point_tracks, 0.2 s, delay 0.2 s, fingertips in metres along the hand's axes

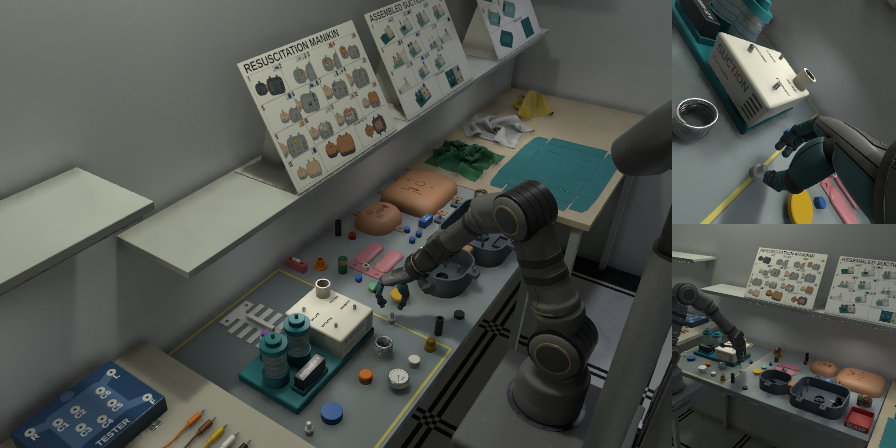R 136 195 1446, 1 84 55, -94 -19 29, 29, tips 13 18 104, 20 60 106, 6 60 105. Base. Camera 1018, 0 -84 -55
0: (393.1, 263.6, 1.380)
1: (400.5, 305.1, 1.439)
2: (381.0, 300.6, 1.453)
3 thumb: (0.013, 0.018, 0.104)
4 index: (0.020, 0.060, 0.106)
5 middle: (0.006, 0.060, 0.105)
base: (0.000, 0.000, 0.000)

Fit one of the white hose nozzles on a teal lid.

0: (394.4, 266.5, 1.385)
1: (401.8, 307.7, 1.444)
2: (382.4, 303.1, 1.459)
4 index: (0.020, 0.060, 0.105)
5 middle: (0.005, 0.059, 0.105)
